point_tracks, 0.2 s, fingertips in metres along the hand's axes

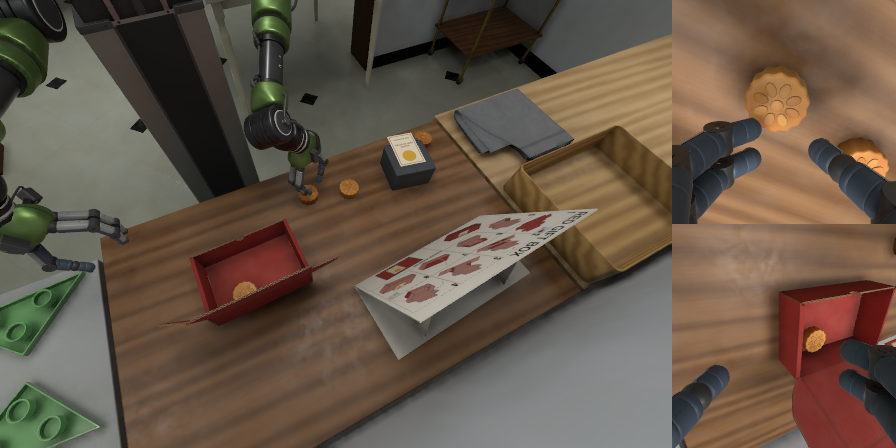R -429 49 551, 47 37 80, 75 -64 -15, 77, tips 0 -48 145, 12 47 146, -12 46 147. L -64 -109 808, 9 57 82, 68 -63 36, 33, tips 0 26 146, 12 -24 147, -12 -23 147. Base. Camera 736, 3 -47 -88
0: (13.8, 225.9, 0.455)
1: (84.2, 265.8, 0.558)
2: (117.8, 232.8, 0.544)
3 thumb: (0.000, -0.048, 0.145)
4 index: (0.012, 0.047, 0.146)
5 middle: (-0.012, 0.046, 0.147)
10: (303.1, 147.8, 0.709)
11: (318.0, 176.6, 0.817)
12: (304.0, 188.1, 0.798)
13 thumb: (0.000, 0.026, 0.146)
14 index: (0.012, -0.024, 0.147)
15 middle: (-0.012, -0.023, 0.147)
base: (0.000, 0.000, 0.000)

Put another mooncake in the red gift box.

0: (13.8, 225.9, 0.455)
1: (84.2, 265.9, 0.559)
2: (117.9, 232.7, 0.544)
4 index: (0.012, 0.046, 0.146)
5 middle: (-0.012, 0.047, 0.147)
10: (303.0, 147.3, 0.707)
11: (324.3, 171.0, 0.824)
12: (297.3, 193.3, 0.787)
13 thumb: (0.000, 0.052, 0.146)
14 index: (0.012, -0.051, 0.147)
15 middle: (-0.012, -0.051, 0.147)
